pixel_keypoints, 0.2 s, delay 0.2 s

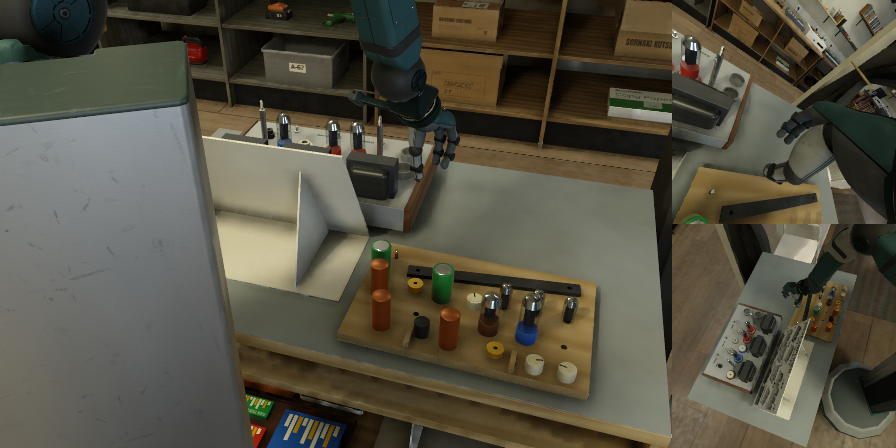R 159 -97 1106, 3 81 59, 68 -45 58, 44, tips 15 17 124, 24 76 125, 6 76 125. Base. Camera 767, -3 -81 -59

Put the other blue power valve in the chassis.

R636364429613476435644453433t500500500i500500500m500500500 B500500500
